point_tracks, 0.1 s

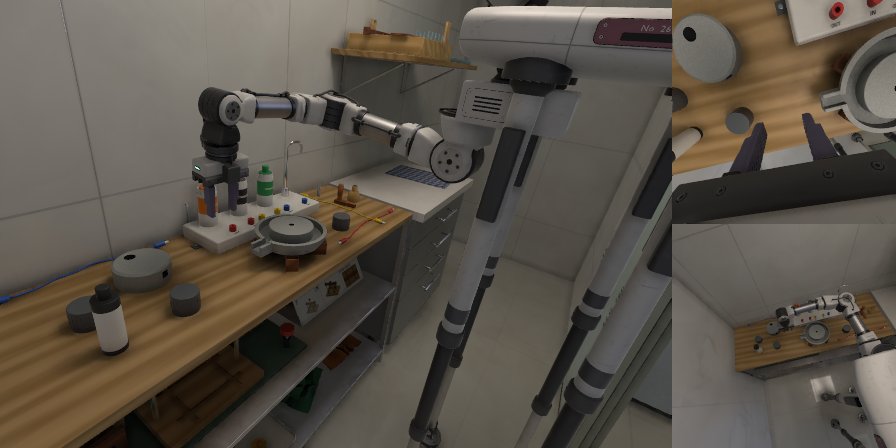R -259 -36 795, -14 87 47, 62 -30 73, 46. Base. Camera 1325, 10 -90 -43
0: (220.4, 156.3, 0.739)
1: (208.3, 211.0, 0.771)
2: (233.1, 203.4, 0.819)
base: (0.000, 0.000, 0.000)

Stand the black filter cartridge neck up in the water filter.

0: (222.4, 161.8, 0.711)
1: (211.7, 219.7, 0.738)
2: (236.6, 211.1, 0.788)
